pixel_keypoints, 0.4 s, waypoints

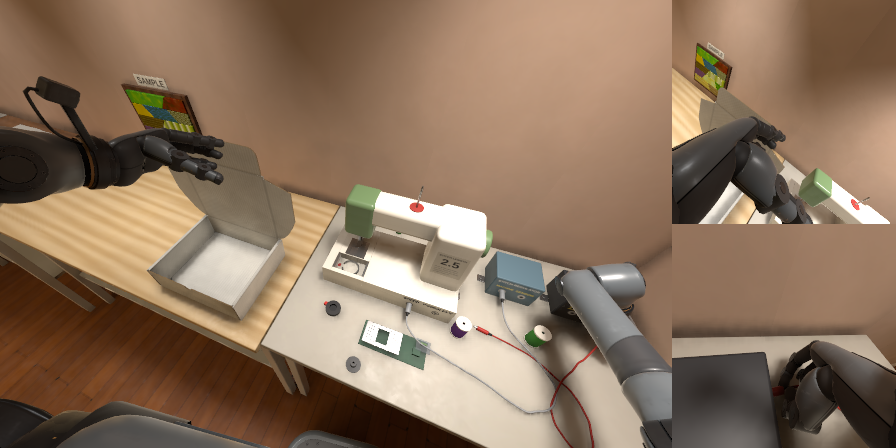R 674 278 690, 9 44 89, 50 76 -42, 0, tips 12 45 105, 25 55 111, 6 45 63, -14 43 56. L -200 -103 436, 85 16 50, 33 58 -75, 96, tips 17 13 122, 29 -106 123, 6 -107 125, -18 -107 121. Base. Camera 722, 0 -69 -73

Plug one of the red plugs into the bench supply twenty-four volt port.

R798644507750643509760657505t509518487i498474478m500500500r500500500 L289370508379428507380386506 B500500500
